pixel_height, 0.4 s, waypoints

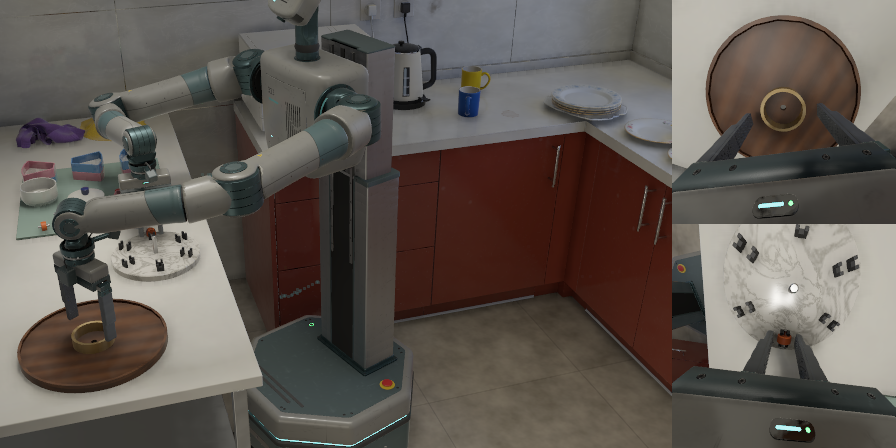R -499 1063 1926, 0 100 0, -95 0 -32, 40. L -536 1043 1468, 0 100 0, 79 0 -61, 120. Base. Camera 1104, 0 48 88, 100 0 0

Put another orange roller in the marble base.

R148219068500499500500 L090322062 B500500500
